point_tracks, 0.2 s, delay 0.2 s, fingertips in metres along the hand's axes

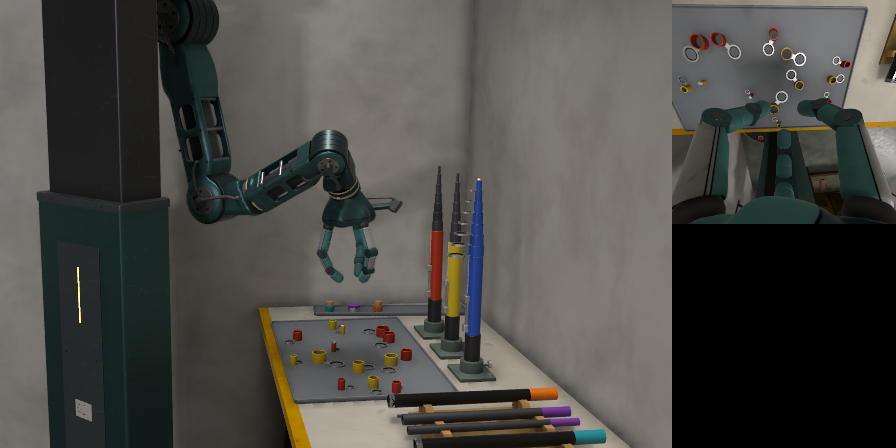R 33 92 1606, 8 99 13, -36 16 -92, 38, tips 0 -27 153, 24 14 153, -24 14 153. Base. Camera 548, 1 -99 -17
0: (347.2, 208.7, 1.590)
1: (357.7, 268.7, 1.633)
2: (347.1, 275.2, 1.579)
3 thumb: (0.000, -0.027, 0.153)
4 index: (0.024, 0.014, 0.153)
5 middle: (-0.024, 0.014, 0.153)
base: (0.000, 0.000, 0.000)

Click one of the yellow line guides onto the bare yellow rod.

0: (322.4, 256.2, 1.613)
1: (326.2, 313.7, 1.661)
2: (318.3, 321.9, 1.606)
3 thumb: (0.000, -0.028, 0.153)
4 index: (0.023, 0.013, 0.153)
5 middle: (-0.023, 0.013, 0.153)
